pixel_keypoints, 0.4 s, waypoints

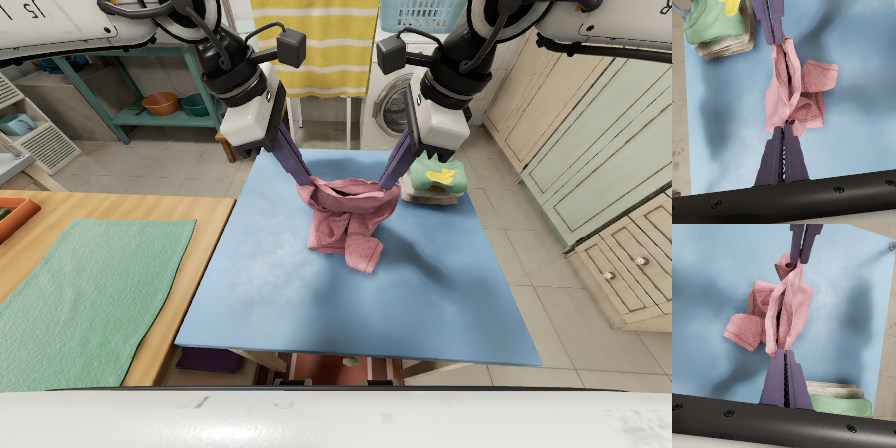R 95 -81 415, -22 47 86, 5 -87 49, 3. L -62 -89 419, 32 47 82, -2 87 -49, 3. Base. Head 0 52. Camera 1229, 0 -61 -79

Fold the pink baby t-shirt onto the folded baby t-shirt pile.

R584319537553409539552399530 L433316538468404539468394530 B500500500
